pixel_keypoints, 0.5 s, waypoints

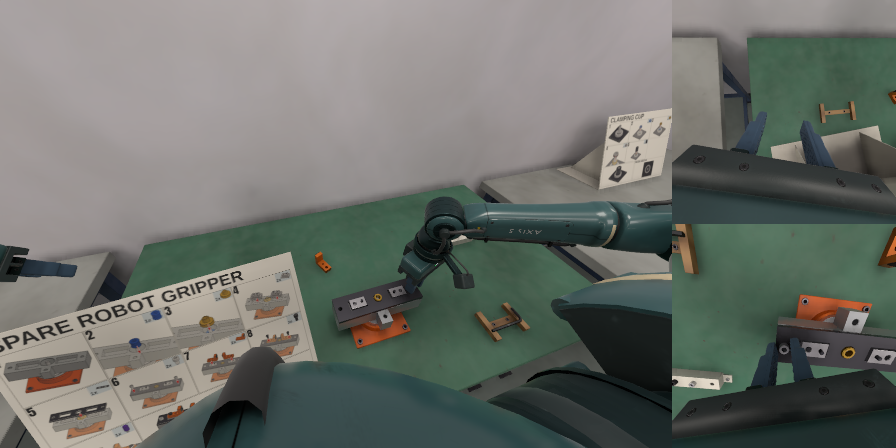R 186 144 533, -1 73 68, -80 40 -44, 19. L -488 79 381, 1 30 95, 100 0 -1, 48. Base. Head -17 43. Camera 1421, 0 -73 -68

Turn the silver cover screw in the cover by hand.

R591540500580587489573590512 L115552500
